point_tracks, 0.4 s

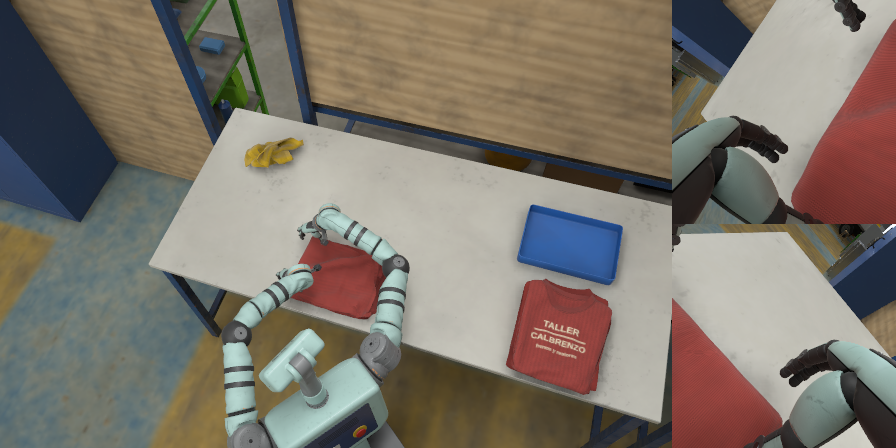R -87 56 2265, 16 52 84, -92 -22 31, 69, tips 13 -1 105, 18 80 106, 3 80 105. L -157 214 2178, 15 54 83, 77 46 -44, 68, tips 12 1 104, 18 -80 106, 3 -80 105. Base. Camera 2877, -9 -50 -86
0: (305.1, 221.1, 2.164)
1: (322.6, 240.7, 2.251)
2: (300.8, 235.4, 2.279)
3: (0.013, -0.001, 0.105)
4: (0.018, 0.080, 0.106)
5: (0.003, 0.080, 0.105)
10: (283.8, 266.8, 2.079)
11: (300.4, 289.1, 2.159)
12: (282.1, 276.6, 2.198)
13: (0.012, 0.001, 0.104)
14: (0.018, -0.080, 0.106)
15: (0.003, -0.080, 0.105)
base: (0.000, 0.000, 0.000)

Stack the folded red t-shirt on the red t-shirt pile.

0: (306.9, 228.1, 2.212)
1: (322.9, 246.7, 2.300)
2: (303.7, 241.9, 2.325)
3: (0.013, 0.001, 0.105)
4: (0.018, 0.078, 0.106)
5: (0.003, 0.078, 0.105)
10: (286.0, 272.4, 2.127)
11: (301.8, 293.8, 2.208)
12: (284.5, 281.9, 2.246)
13: (0.013, 0.000, 0.104)
14: (0.018, -0.078, 0.106)
15: (0.003, -0.078, 0.105)
